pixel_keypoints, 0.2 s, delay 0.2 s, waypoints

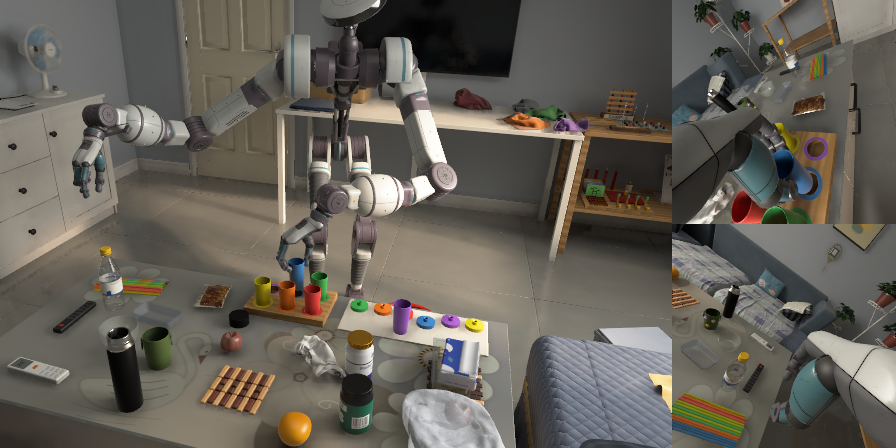R -796 -112 1685, -4 94 34, -19 33 -92, 27, tips 21 25 153, 22 90 154, 9 54 93. L -133 131 1716, -3 91 40, 89 -16 43, 45, tips 21 -23 153, 30 -89 155, 6 -89 154. Camera 967, 3 -91 -41

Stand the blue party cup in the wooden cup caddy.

R252394500261445500253450500t500500500i500500500m500500499 L458514504465561502451566506t501490498i500507499m499504499
